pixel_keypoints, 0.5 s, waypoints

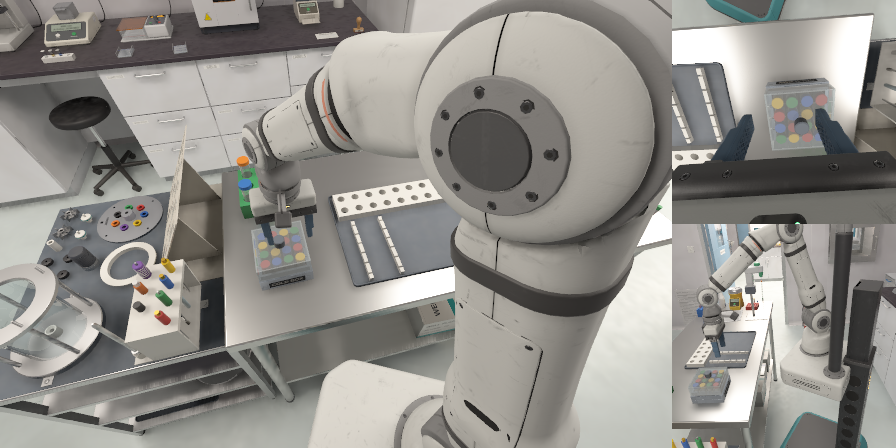R -94 21 621, 0 64 77, -96 20 -17, 69. Base. Head 13 51. Camera 700, 0 -63 -78

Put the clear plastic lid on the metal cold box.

done
